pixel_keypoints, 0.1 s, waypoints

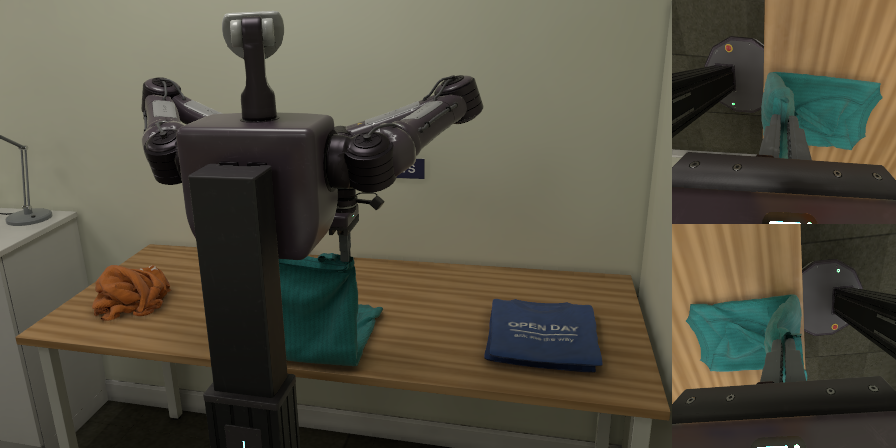R 24 78 1683, 5 94 33, -28 33 -90, 3. L -185 66 1746, 5 94 33, 29 -33 90, 8. Base. Camera 938, -5 -94 -33

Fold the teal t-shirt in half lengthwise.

R507477499509544497507547501 L422470498428535497425539501 B515499501
